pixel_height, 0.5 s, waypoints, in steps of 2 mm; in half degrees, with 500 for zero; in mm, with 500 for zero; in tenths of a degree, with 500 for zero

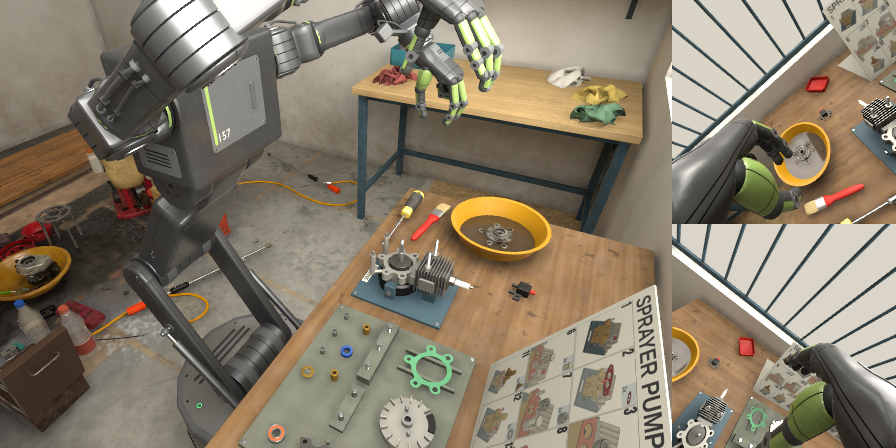R 150 192 608, 0 100 0, 87 0 -49, 96, tips 15 -12 123, 21 106 124, 4 106 125, -13 107 122, -28 104 102. L 201 355 848, 1 100 0, -84 1 54, 37, tips 15 -20 124, 24 -73 126, 6 -72 125, -10 -40 66, -21 -39 60. Base. Camera 1476, -1 60 80, 100 2 0

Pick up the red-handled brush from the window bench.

R445071642 L417197467498508499495t500497500i500503499m500502500r500499500l500501500 B500500500
